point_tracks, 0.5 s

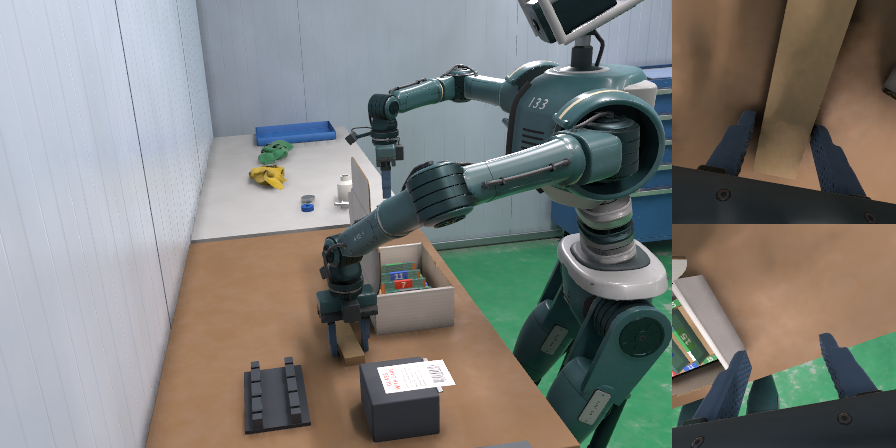R 128 -87 1644, 6 94 33, 4 -33 94, 64. L 27 243 1288, 6 94 34, 98 -13 18, 52. Base. Camera 687, -6 -94 -34
0: (383.8, 141.8, 1.605)
1: (386.0, 193.3, 1.605)
2: (385.0, 183.9, 1.684)
10: (345.1, 291.0, 1.247)
11: (365.9, 342.9, 1.294)
12: (330.8, 348.7, 1.282)
base: (0.000, 0.000, 0.000)

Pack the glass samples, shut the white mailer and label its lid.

10: (345.2, 288.2, 1.241)
11: (362.6, 341.0, 1.287)
12: (334.4, 345.6, 1.276)
